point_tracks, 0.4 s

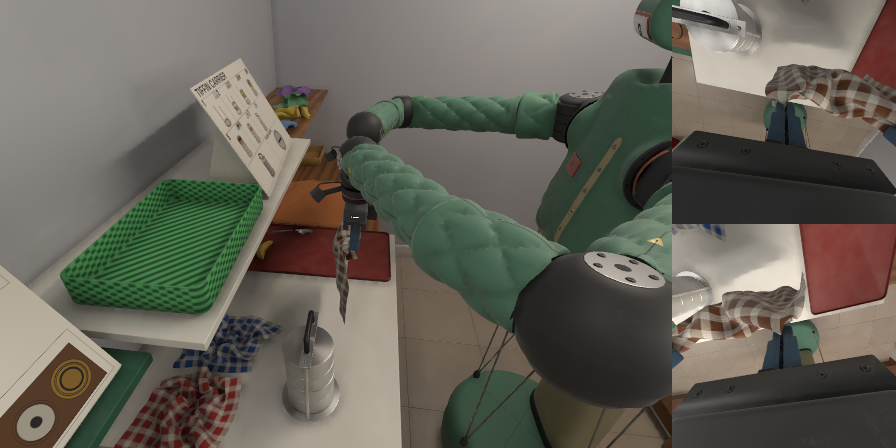R 64 -47 970, -2 84 54, 12 -54 84, 2. L 43 46 826, -2 84 55, 12 -54 83, 2. Base. Camera 827, 2 -84 -54
0: (361.5, 164.0, 0.905)
1: (358.6, 207.6, 0.961)
2: (359.1, 203.5, 0.979)
10: (356.1, 196.9, 0.761)
11: (354.0, 240.2, 0.835)
12: (353.3, 245.7, 0.817)
base: (0.000, 0.000, 0.000)

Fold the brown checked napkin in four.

0: (361.7, 164.0, 0.904)
1: (358.7, 207.5, 0.961)
2: (359.2, 203.6, 0.978)
10: (356.4, 197.0, 0.760)
11: (354.1, 240.4, 0.834)
12: (353.4, 245.7, 0.817)
